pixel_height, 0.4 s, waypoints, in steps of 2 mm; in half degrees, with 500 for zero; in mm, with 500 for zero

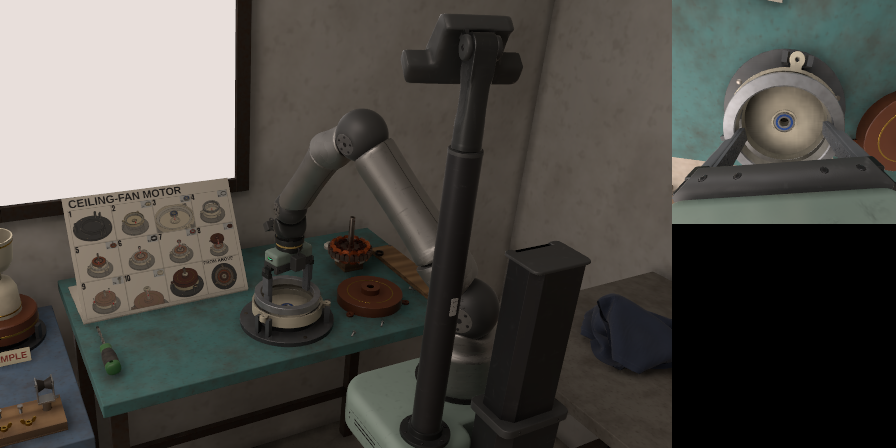R -63 867 1505, 0 100 -1, 73 0 68, 109. Camera 1748, 3 41 91, 100 -6 0

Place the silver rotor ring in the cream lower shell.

R287292438499500498501
